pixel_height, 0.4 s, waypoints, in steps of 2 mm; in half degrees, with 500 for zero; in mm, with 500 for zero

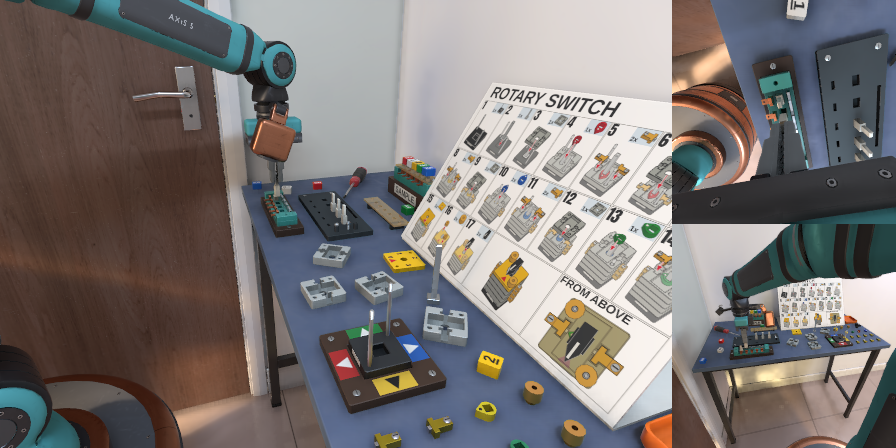R -130 253 827, 0 100 0, 95 0 32, 4. Camera 1119, 0 40 91, 100 0 0

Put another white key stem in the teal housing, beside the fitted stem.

R275179429500501501496
